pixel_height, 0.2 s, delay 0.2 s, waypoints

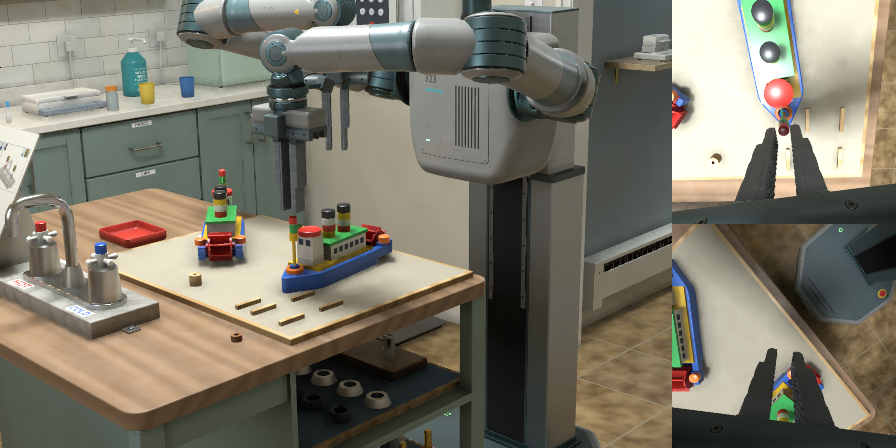R -10 399 1997, 0 100 0, 100 0 -8, 18. L -88 445 1713, 0 100 0, 77 0 -63, 17. Base. Camera 611, -1 27 96, 100 3 0

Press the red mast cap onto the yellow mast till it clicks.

R336142211500500500500 L290188191499500500500 B500500500
